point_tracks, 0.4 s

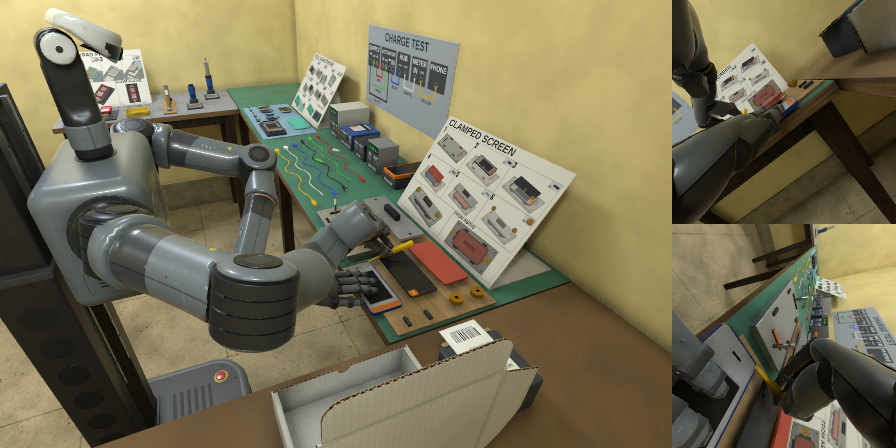R 124 61 922, 63 55 54, -24 -53 82, 3, tips 16 34 123, 24 55 125, 6 54 124, -14 43 57. L 2 202 850, 33 71 62, -87 49 -9, 29, tips 57 -103 74, 33 -143 95, 6 -154 101, -22 -145 96. Base. Camera 1398, 0 -84 -55
0: (355.9, 220.8, 0.857)
1: (387.0, 250.9, 0.913)
2: (383.7, 245.3, 0.932)
3: (0.016, 0.034, 0.123)
4: (0.024, 0.055, 0.125)
5: (0.006, 0.054, 0.124)
6: (-0.014, 0.043, 0.057)
10: (316.5, 279.7, 0.775)
11: (326.6, 317.8, 0.848)
12: (345.3, 306.8, 0.852)
13: (0.057, -0.103, 0.074)
14: (0.033, -0.143, 0.095)
15: (0.006, -0.154, 0.101)
16: (-0.022, -0.145, 0.096)
base: (0.000, 0.000, 0.000)

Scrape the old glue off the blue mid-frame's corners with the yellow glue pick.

0: (354.6, 221.1, 0.858)
1: (385.5, 250.6, 0.915)
2: (382.7, 245.9, 0.931)
3: (0.023, 0.069, 0.106)
4: (0.022, 0.033, 0.113)
5: (0.006, 0.038, 0.115)
6: (-0.013, 0.043, 0.057)
10: (318.3, 280.7, 0.779)
11: (329.4, 317.6, 0.851)
12: (342.6, 310.2, 0.855)
14: (0.033, -0.142, 0.097)
15: (0.005, -0.144, 0.110)
16: (-0.022, -0.143, 0.098)
